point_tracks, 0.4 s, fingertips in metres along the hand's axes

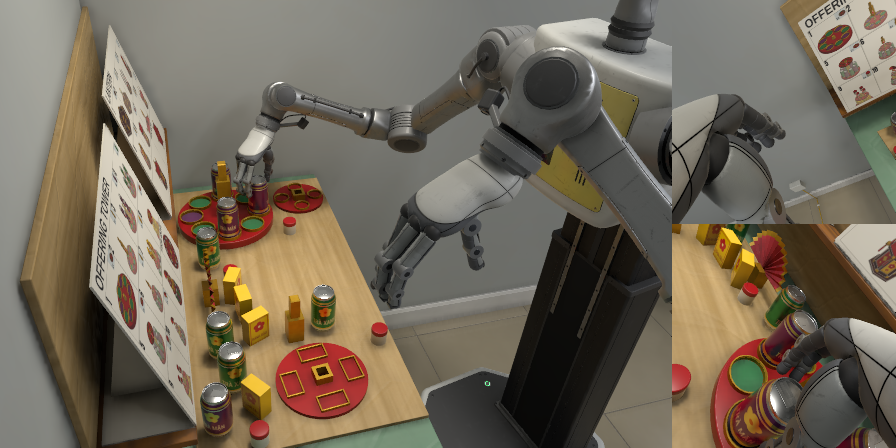R -206 -104 1547, -5 81 59, -58 46 -67, 70, tips 12 8 134, 26 94 136, 7 94 136, -11 43 71. L 107 52 674, -3 81 59, 90 -23 37, 104, tips 9 10 133, 25 -112 135, 7 -113 135, -11 -113 131. Base. Camera 948, 4 -81 -59
0: (254.9, 143.0, 1.477)
1: (267.7, 176.6, 1.577)
2: (244.8, 190.7, 1.517)
3 thumb: (0.012, 0.008, 0.134)
4 index: (0.026, 0.094, 0.136)
5 middle: (0.007, 0.094, 0.136)
6 ring: (-0.011, 0.043, 0.071)
10: (443.5, 179.3, 0.604)
11: (472.6, 255.3, 0.697)
12: (381.5, 283.2, 0.651)
13 thumb: (0.009, 0.010, 0.133)
14 index: (0.025, -0.112, 0.135)
15 middle: (0.007, -0.113, 0.135)
16 ring: (-0.011, -0.113, 0.131)
base: (0.000, 0.000, 0.000)

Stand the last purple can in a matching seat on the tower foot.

0: (254.6, 131.2, 1.453)
1: (267.3, 166.1, 1.554)
2: (244.1, 180.0, 1.493)
10: (443.4, 179.3, 0.604)
11: (472.3, 255.3, 0.697)
12: (381.3, 283.1, 0.651)
